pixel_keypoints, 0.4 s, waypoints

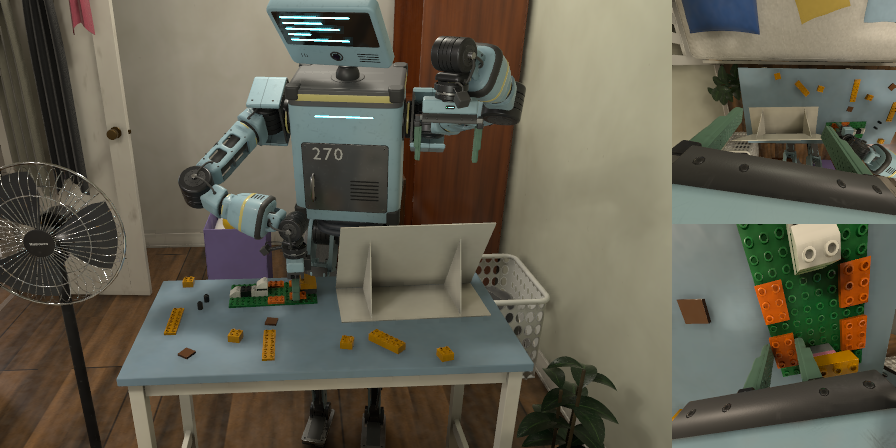R -117 200 1628, 0 93 38, -10 -37 92, 31. L 236 -148 1205, 0 93 38, -99 -6 14, 110. Base. Camera 828, 0 -93 -38

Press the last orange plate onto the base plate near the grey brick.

R458549502459607511459603493 L613312500578394500639398500 B500500500
